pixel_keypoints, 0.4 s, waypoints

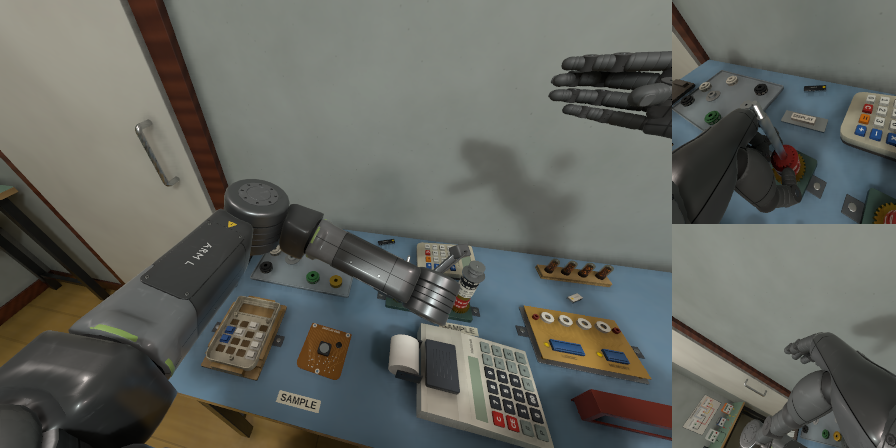R 264 -142 251, -98 -7 16, 17 -64 75, 96, tips 15 -12 123, 21 106 124, 4 106 125, -13 107 122, -28 104 102. L 159 152 613, 33 53 78, 61 51 -61, 18, tips 18 -24 106, 17 -69 107, 7 -45 63, -10 -42 56, -22 -41 51. Camera 568, -2 -76 -65

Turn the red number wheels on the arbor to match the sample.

R888281499807308499733269499 L561566491568596510560589491t500494498i501506498m500500500r500499499l500499500
